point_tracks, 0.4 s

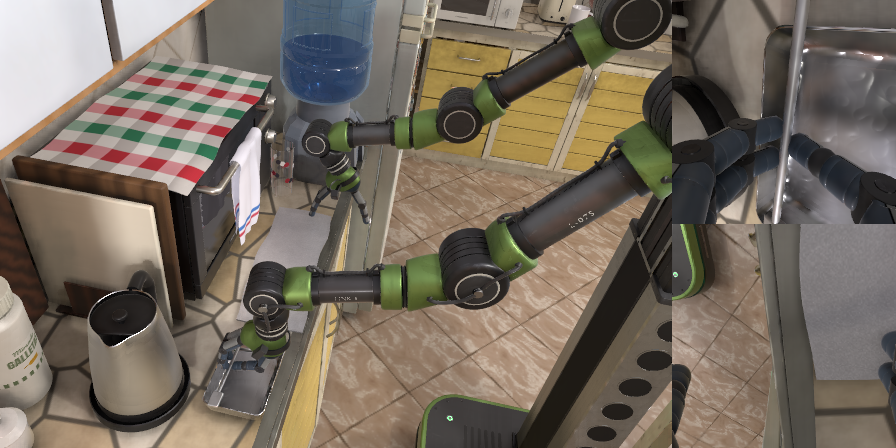R 10 -27 1461, -8 78 63, -98 -18 11, 126, tips 0 -75 146, 12 74 147, -12 74 147. L -205 273 1065, -63 53 57, 75 60 27, 2, tips 0 11 145, 12 -8 146, -12 -9 146. Camera 939, 8 -78 -63
0: (342.2, 176.5, 1.386)
1: (364.9, 218.1, 1.453)
2: (312.4, 208.3, 1.469)
3: (0.000, -0.075, 0.146)
4: (0.012, 0.074, 0.147)
5: (-0.012, 0.074, 0.147)
10: (265.4, 335.8, 0.997)
11: (236.3, 363.8, 1.068)
12: (227.3, 357.9, 1.062)
13: (0.000, 0.011, 0.145)
14: (0.012, -0.008, 0.146)
15: (-0.012, -0.009, 0.146)

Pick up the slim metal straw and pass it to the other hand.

0: (338.1, 172.2, 1.372)
1: (351.8, 218.1, 1.431)
2: (308.2, 202.6, 1.452)
3: (0.000, -0.061, 0.145)
4: (0.012, 0.060, 0.146)
5: (-0.012, 0.060, 0.146)
10: (271.3, 320.1, 0.969)
11: (240.5, 349.5, 1.040)
12: (232.2, 344.0, 1.034)
13: (0.000, 0.002, 0.141)
14: (0.012, -0.002, 0.144)
15: (-0.012, -0.002, 0.143)
